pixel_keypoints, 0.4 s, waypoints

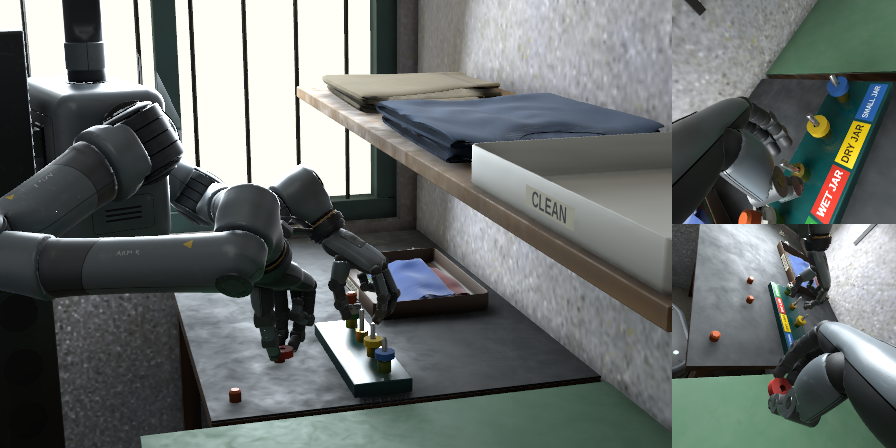R -74 159 1356, 2 97 24, 39 -23 89, 19, tips 16 28 123, 25 62 124, 6 64 124, -14 43 56. L 43 143 1657, 5 97 24, -95 -3 32, 37, tips 17 -20 124, 26 -74 125, 6 -74 124, -13 -40 66. Base. Camera 633, -1 -97 -26

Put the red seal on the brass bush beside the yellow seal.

R440547500440681505448672495t502520494i500492498m500490496r500500500 L518491499503597499539601499t500500500i500499500m500499500r500500500 B500500500
